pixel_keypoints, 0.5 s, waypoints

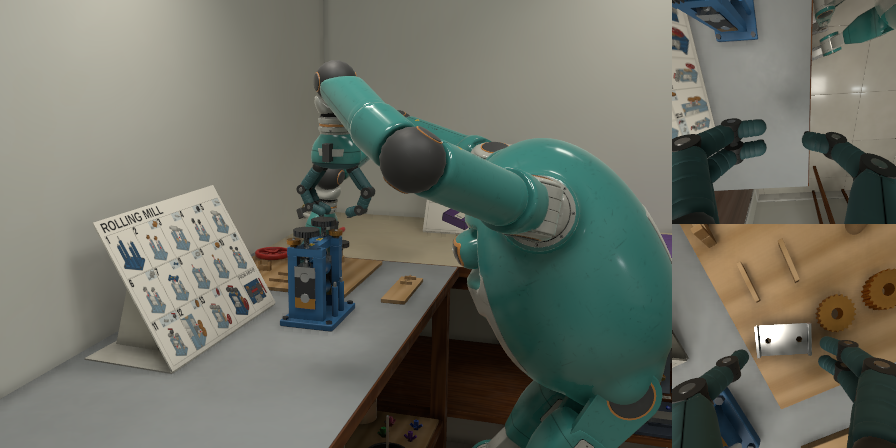R -48 105 1917, -13 94 33, 67 -16 72, 78, tips 0 -48 145, 12 47 146, -12 47 146. L 1 -13 1416, 1 98 21, 90 8 -42, 34, tips 0 26 130, 12 -25 130, -12 -25 130. Base. Camera 1369, -1 -98 -22

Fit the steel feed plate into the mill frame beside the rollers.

R484504503464580503492568503t500500500i500500500m500500500 L499386500515489499485486501t500500500i500500500m500500500 B500500500
